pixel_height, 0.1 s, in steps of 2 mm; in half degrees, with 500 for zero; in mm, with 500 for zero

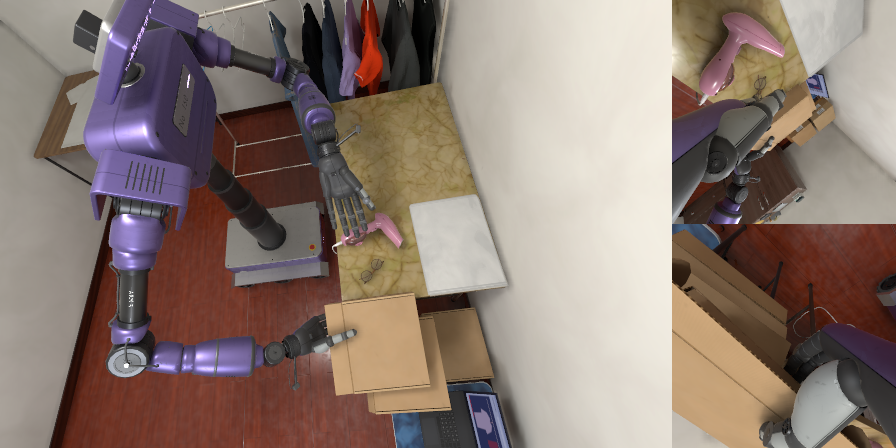R -155 1353 118, 96 -5 26, -3 96 27, 75, tips 27 29 218, 36 129 219, 8 130 219, -22 129 213, -48 129 191. L -110 983 495, 14 -26 -95, -15 -96 24, 51, tips 97 -182 130, 47 -251 170, 8 -269 179, -31 -254 170, -70 -215 149. Camera 2111, -15 90 41, 99 16 0

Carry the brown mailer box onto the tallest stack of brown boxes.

R351330379500500500484t500511499i500493499m500496499r500499500l500498500 L350210564500500500499t500500500m500501500
